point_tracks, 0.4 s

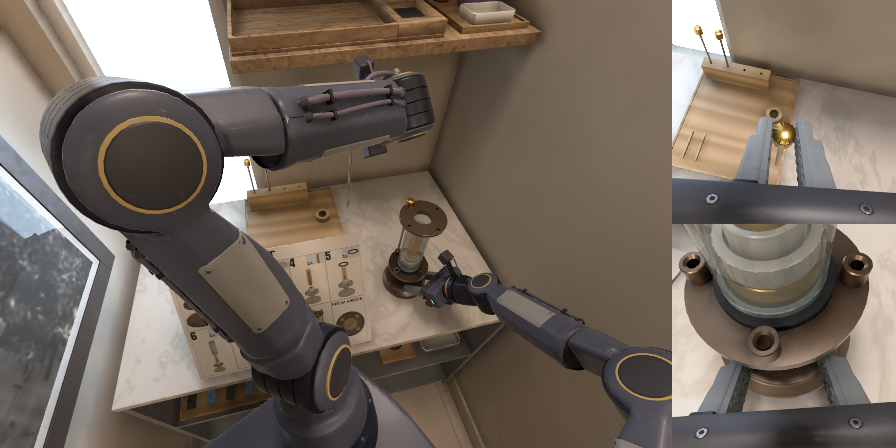R 221 161 875, -48 5 87, 73 -52 44, 50. L 33 -167 624, -25 -8 97, 94 -27 22, 17. Base. Head 54 50. Camera 1541, 0 -64 -77
0: (449.3, 286.5, 0.770)
1: (406.6, 288.7, 0.859)
2: (422.4, 273.5, 0.890)
10: (373.9, 125.3, 0.508)
11: (360.1, 136.7, 0.628)
12: (342.8, 140.7, 0.620)
base: (0.000, 0.000, 0.000)
head: (0.940, 0.872)

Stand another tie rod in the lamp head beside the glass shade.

0: (448.0, 287.9, 0.775)
1: (406.0, 290.4, 0.865)
2: (421.6, 275.3, 0.895)
10: (428.3, 90.6, 0.428)
11: (408.8, 111.2, 0.549)
12: (389.6, 113.1, 0.545)
head: (0.937, 0.872)
